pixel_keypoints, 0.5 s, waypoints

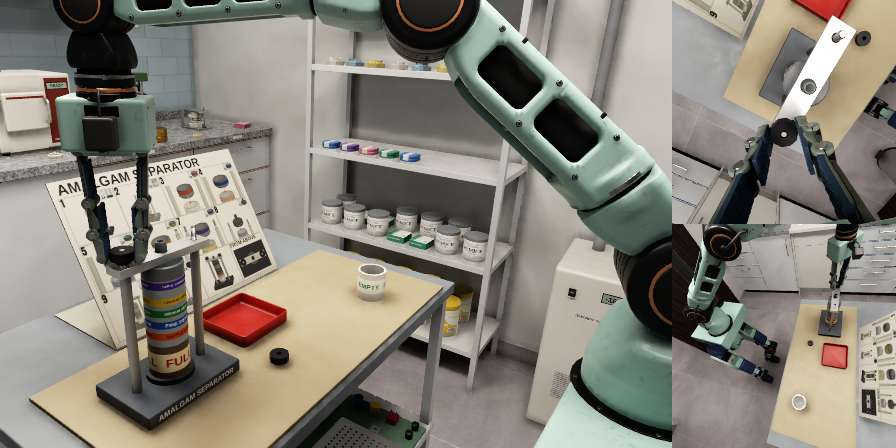R -271 25 641, -5 94 33, 98 -1 18, 31. Base. Camera 502, 4 -94 -33

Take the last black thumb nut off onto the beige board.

R277388501268535483303522517 B500500500
